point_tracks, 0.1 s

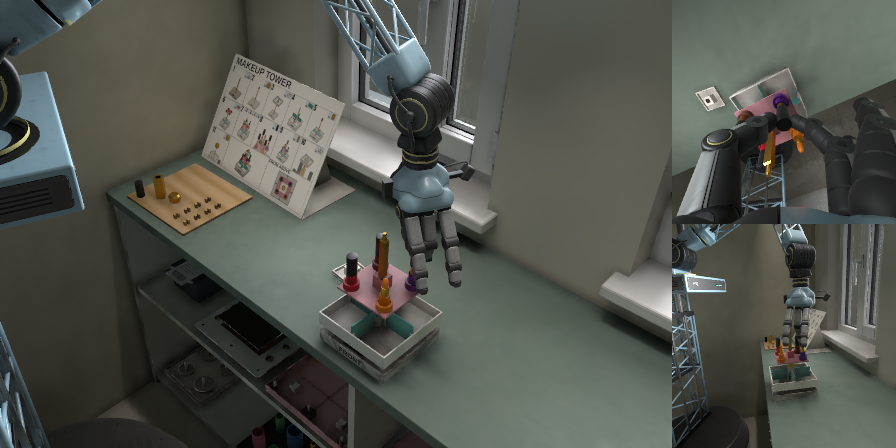R 144 43 1248, 3 83 56, 29 53 -80, 14, tips 0 -20 175, 30 99 175, 0 17 178, -30 99 175. Base. Camera 1009, 0 -80 -59
0: (417.7, 189.8, 1.181)
1: (411.8, 241.8, 1.261)
2: (418.9, 252.2, 1.234)
3: (0.000, -0.020, 0.175)
4: (0.030, 0.099, 0.175)
5: (0.000, 0.017, 0.178)
6: (-0.030, 0.099, 0.175)
base: (0.000, 0.000, 0.000)

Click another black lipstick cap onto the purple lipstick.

0: (416.4, 198.1, 1.191)
1: (412.1, 251.2, 1.266)
2: (416.3, 257.5, 1.250)
3: (0.000, -0.002, 0.167)
5: (0.000, -0.013, 0.163)
